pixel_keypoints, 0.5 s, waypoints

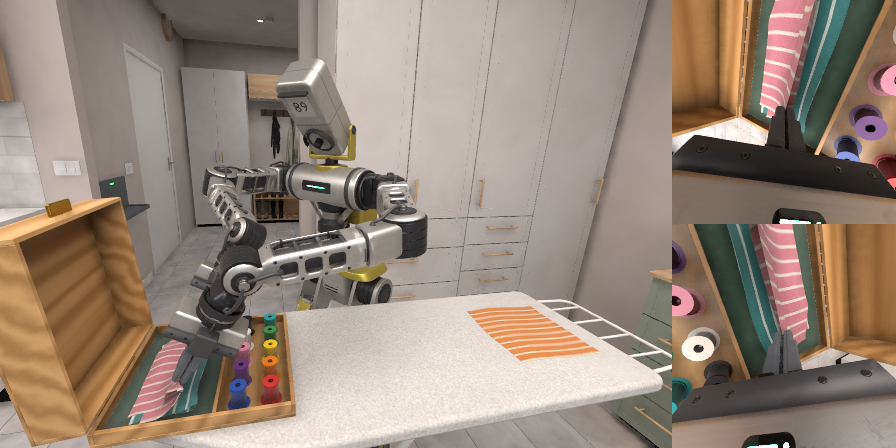R -281 207 635, -46 89 -5, -83 -45 -33, 2. L -251 243 501, -52 83 19, 83 45 32, 2. Base. Camera 1310, 2 -96 -26

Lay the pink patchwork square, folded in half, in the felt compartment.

R398580512375657512367654515 L388647514362734512351730515 B500500500
